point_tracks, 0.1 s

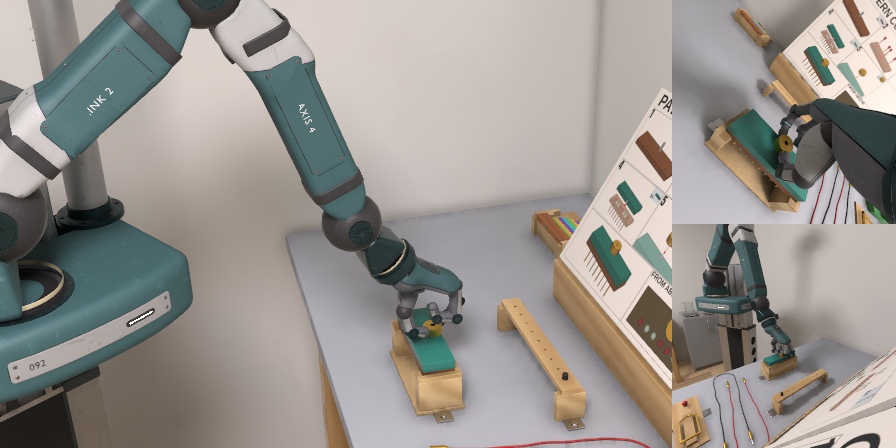R 135 154 1391, 6 89 44, 94 -20 27, 7, tips 9 31 107, 26 63 109, 6 45 69. Base. Camera 837, -6 -89 -44
0: (429.9, 257.5, 1.338)
1: (422.5, 335.4, 1.388)
2: (440.6, 330.9, 1.395)
3: (0.009, 0.031, 0.107)
4: (0.026, 0.063, 0.109)
5: (0.006, 0.045, 0.069)
base: (0.000, 0.000, 0.000)

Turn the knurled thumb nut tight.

0: (430.9, 257.7, 1.339)
1: (425.9, 335.0, 1.389)
2: (439.1, 331.8, 1.394)
3: (0.018, 0.032, 0.105)
4: (0.020, 0.060, 0.107)
5: (0.006, 0.045, 0.068)
